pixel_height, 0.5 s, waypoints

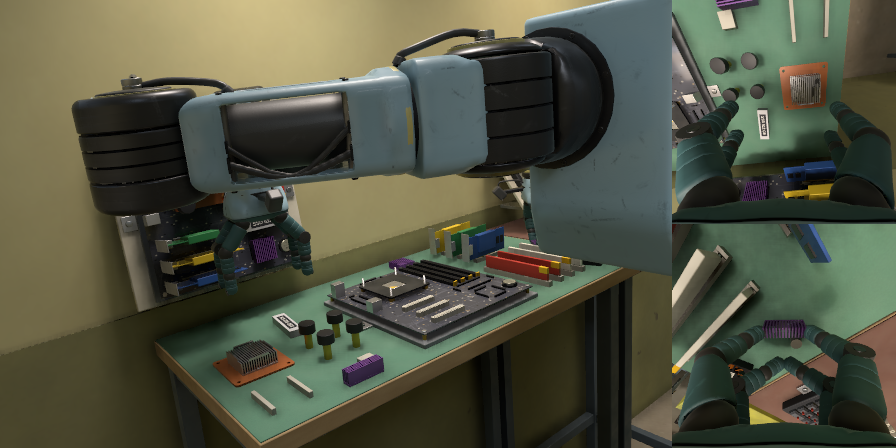R 394 323 1080, 9 100 -1, 9 0 100, 38, tips 19 -26 130, 19 28 131, -19 6 125, -19 -7 125. L -125 224 735, 0 100 0, -90 0 -45, 95, tips 19 56 131, 19 -55 131, -19 -56 131, -19 56 131. Base. Camera 350, -2 22 98, 99 11 0

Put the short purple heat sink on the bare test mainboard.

R530222068500500501487t500504500i500492499m500513505r500487505 L265271126500501500501t500500500i500499500m500500500r500499500 B499500500
